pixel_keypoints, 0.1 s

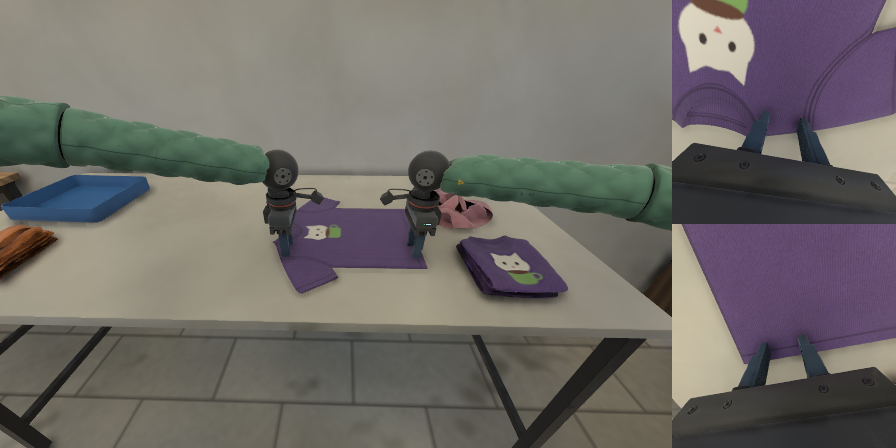R 203 61 702, 0 85 53, 1 -53 85, 40. L -127 58 705, 0 85 53, -1 53 -85, 39. Base. Camera 442, 0 -85 -53

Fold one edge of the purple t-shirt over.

R584475503 L446473503 B500500500
